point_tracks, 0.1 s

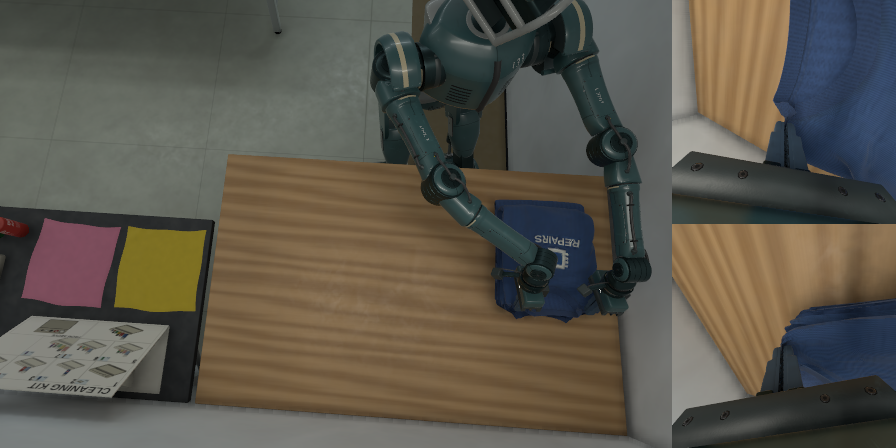R 508 226 1115, 10 63 77, 9 -78 62, 2. L 712 239 1124, 2 63 78, 7 -78 62, 3. Base. Camera 2018, -1 -22 -98
0: (530.0, 282.2, 1.022)
1: (518.7, 308.2, 1.108)
2: (517.1, 300.9, 1.122)
10: (611.5, 287.0, 1.031)
11: (588.0, 304.9, 1.131)
12: (590.6, 312.2, 1.117)
base: (0.000, 0.000, 0.000)

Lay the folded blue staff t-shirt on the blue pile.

0: (529.8, 282.8, 1.022)
1: (518.7, 309.2, 1.107)
2: (517.0, 301.4, 1.122)
10: (611.6, 287.8, 1.031)
11: (588.0, 305.3, 1.132)
12: (591.0, 313.6, 1.116)
